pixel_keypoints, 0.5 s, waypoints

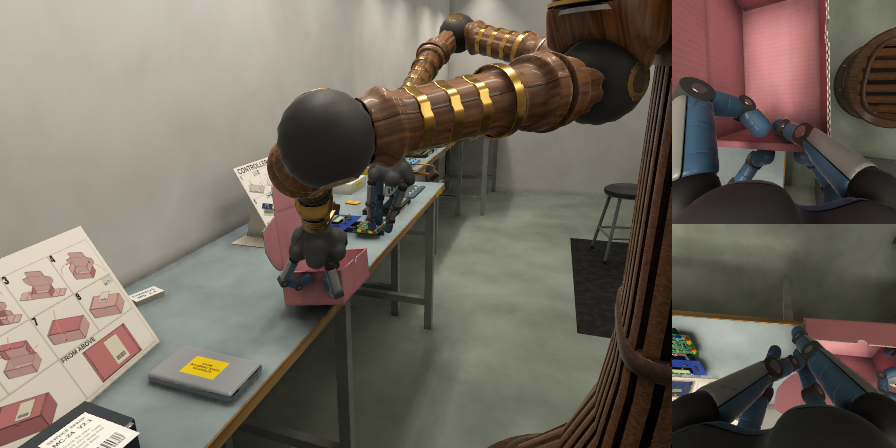R 133 -11 1315, -9 93 35, -89 8 -46, 0, tips 0 28 160, 25 5 188, -1 37 191, -24 4 188. L -32 142 1130, 5 77 63, 91 -30 30, 3, tips 0 -11 172, 34 0 132, -1 -33 135, -32 0 134. Base. Camera 1362, -4 -95 -31

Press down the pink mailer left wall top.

R553429501551492500545493500t500501500i508500501m501495499r492500501 L492515500491581483476582479t500511507i500500500m501498498r497499498
